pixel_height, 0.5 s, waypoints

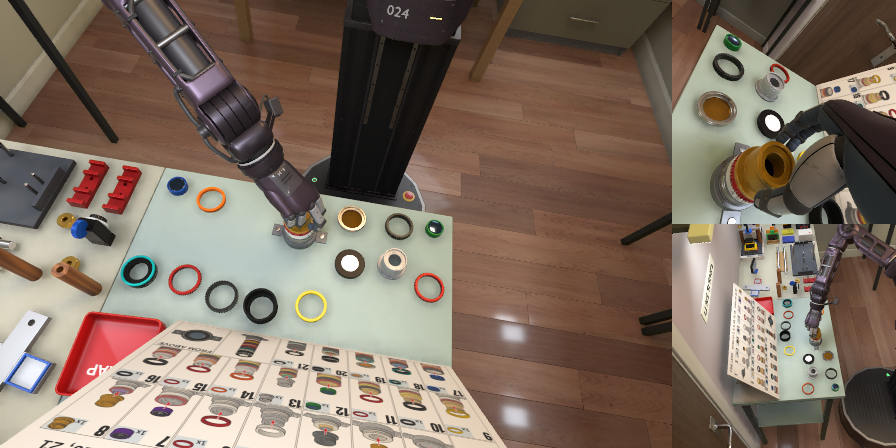R -21 531 289, -1 100 0, 84 1 -55, 48, tips 12 9 105, 20 69 106, 6 70 105, -8 34 55, -18 33 50. Base. Camera 621, 7 89 45, 100 -8 0

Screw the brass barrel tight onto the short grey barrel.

R299211090500451499499t500500500i500500500r500500500l499500500 B500500500
